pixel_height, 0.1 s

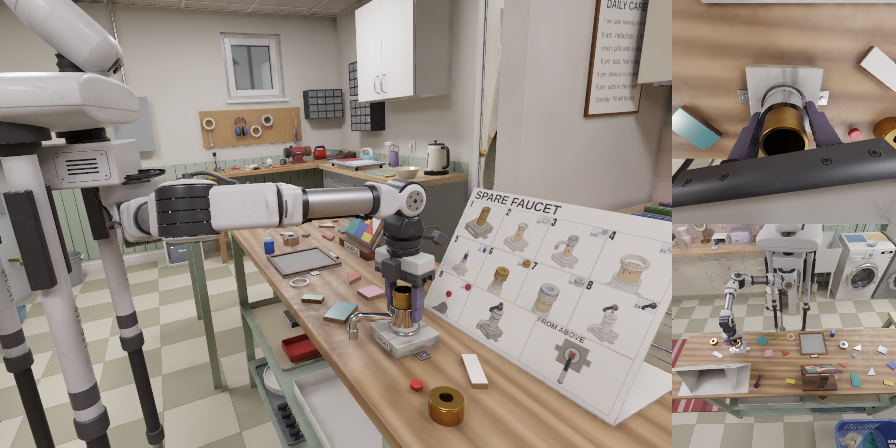R 113 370 689, 0 100 -1, 63 0 -78, 53. Base. Camera 439, -1 26 96, 100 6 0

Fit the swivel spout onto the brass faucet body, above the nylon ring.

R403309068500499501522
